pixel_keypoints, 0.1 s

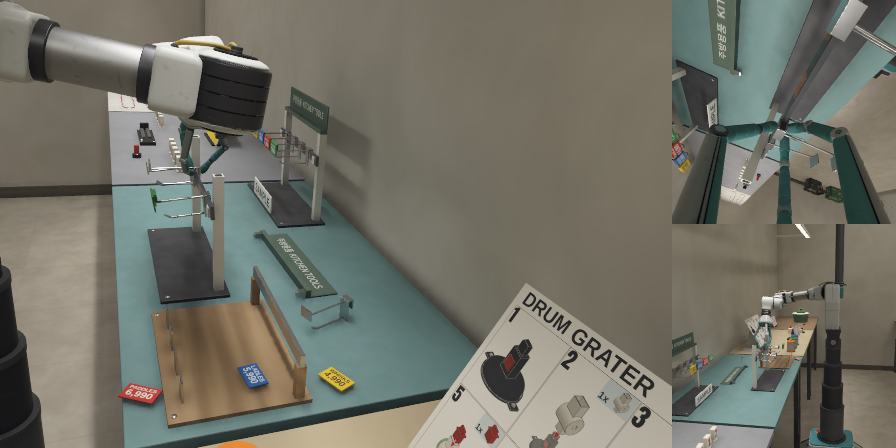R -321 -125 1260, -25 65 72, -95 -2 -31, 12, tips 0 -17 198, 8 5 198, -9 6 198. Base. Camera 589, 9 -93 -37

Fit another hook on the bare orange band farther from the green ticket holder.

R359368503362427503353427506t500514496i502493500m501490498 B500500500
